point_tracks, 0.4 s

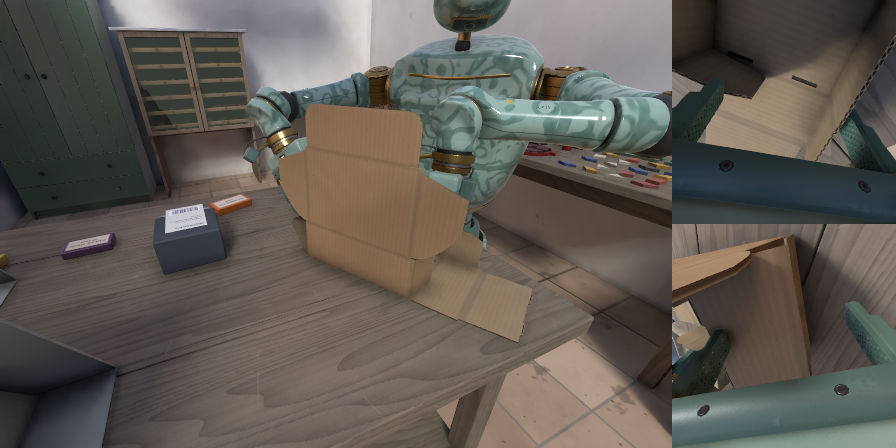R -52 -54 660, 44 89 11, -69 25 68, 106. L 186 22 557, -8 94 34, 52 -25 82, 103. Base. Camera 365, -1 -88 -48
0: (286.5, 147.9, 0.647)
1: (330.7, 189.1, 0.617)
2: (294.3, 206.7, 0.703)
10: (449.0, 170.3, 0.516)
11: (443.1, 226.3, 0.608)
12: (426.7, 245.6, 0.507)
base: (0.000, 0.000, 0.000)

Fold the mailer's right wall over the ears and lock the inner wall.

0: (299.8, 157.3, 0.637)
1: (342.5, 198.5, 0.607)
2: (312.6, 215.5, 0.674)
10: (448.5, 169.7, 0.515)
11: (443.1, 225.7, 0.606)
12: (426.6, 245.3, 0.506)
